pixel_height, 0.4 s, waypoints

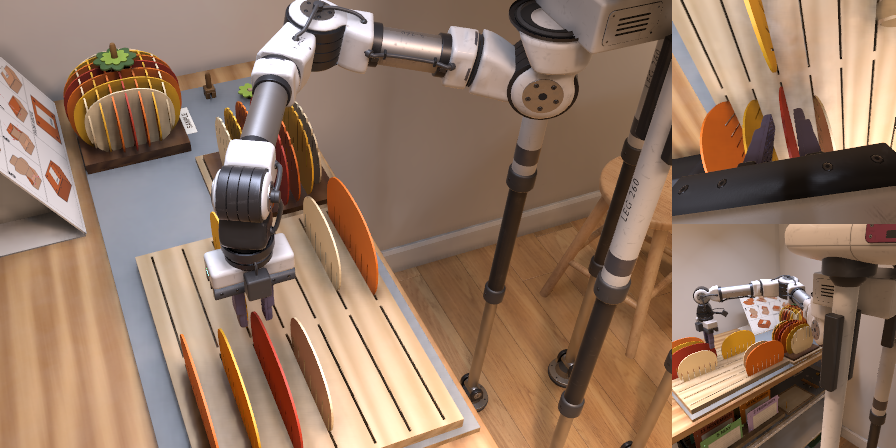R -109 886 747, 0 100 0, 93 0 36, 25. Base. Camera 1016, 0 69 72, 100 -1 0

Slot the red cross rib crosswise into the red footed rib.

R254314126500499501475 B500500500
